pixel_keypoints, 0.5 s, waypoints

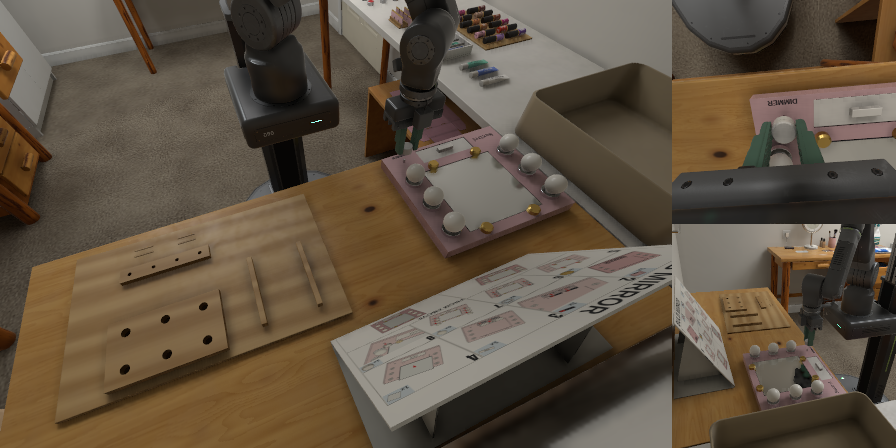R 159 -175 713, 3 59 81, 93 -32 20, 27. Base. Camera 553, -3 -59 -81

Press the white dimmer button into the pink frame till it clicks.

R577325526564396526571392519 B500500500
